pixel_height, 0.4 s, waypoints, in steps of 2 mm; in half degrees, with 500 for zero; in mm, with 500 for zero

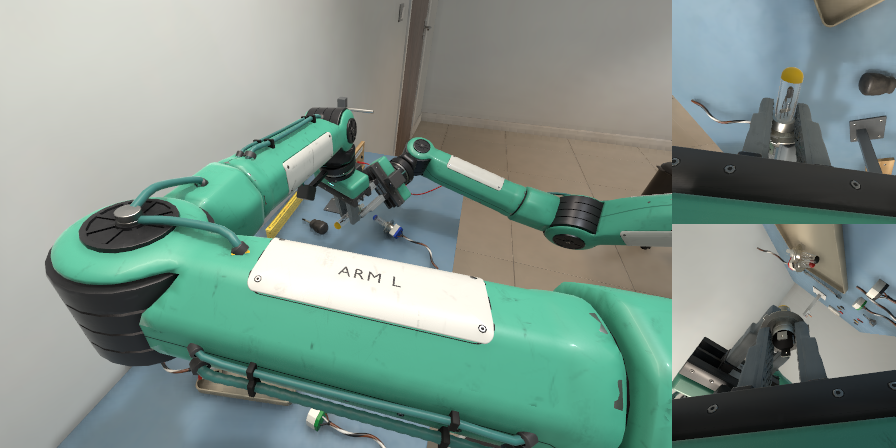R 45 397 563, -71 26 -66, 58 74 -34, 20. L 24 401 544, 18 97 17, -68 0 74, 20. Camera 1353, -1 62 79, 100 1 0

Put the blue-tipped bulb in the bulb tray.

R358207478500500500516 L348214476500500500480
